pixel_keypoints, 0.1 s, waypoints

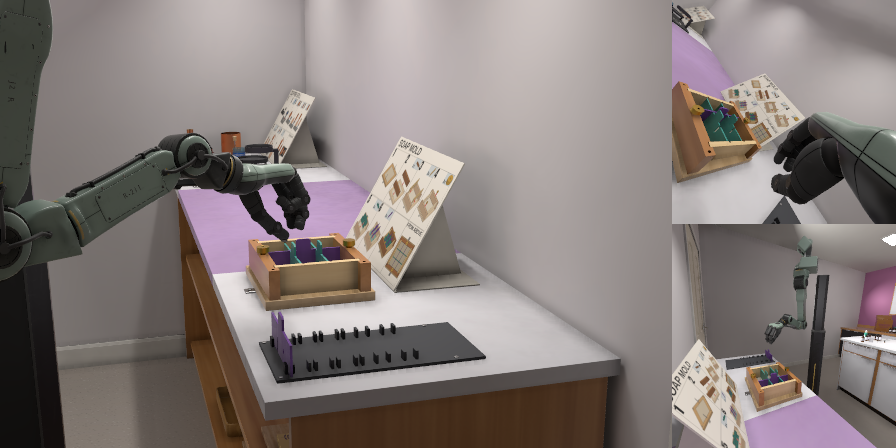R -86 4 1524, 42 80 42, 58 -59 56, 15, tips 19 39 149, 31 73 150, 9 73 150, -13 48 79. Base. Camera 559, -1 -97 -24

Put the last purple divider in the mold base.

R419423497444517490458498492t500499500i500501500m500500500r500500500 B500500500
